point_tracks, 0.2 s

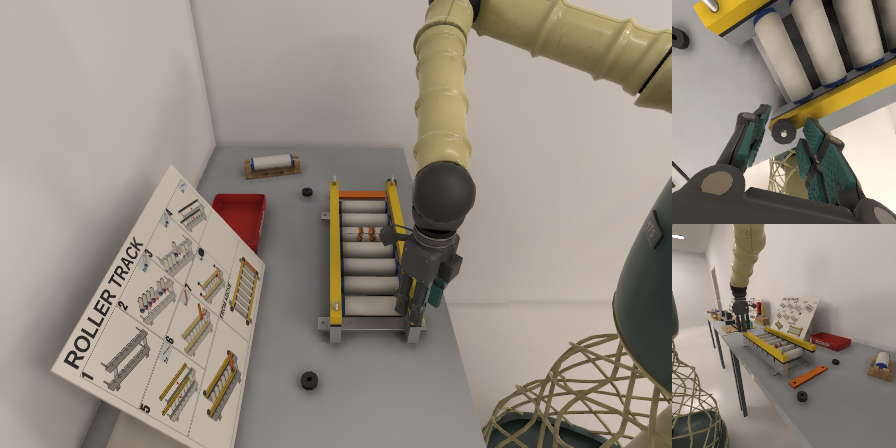R 145 136 724, -2 78 63, 70 -44 57, 45. Base. Camera 665, 2 -77 -63
0: (429.0, 250.3, 0.649)
1: (406.8, 311.0, 0.706)
2: (428.3, 290.7, 0.743)
base: (0.000, 0.000, 0.000)

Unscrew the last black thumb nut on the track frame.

0: (428.9, 250.2, 0.649)
1: (413.4, 304.5, 0.717)
2: (422.0, 296.5, 0.732)
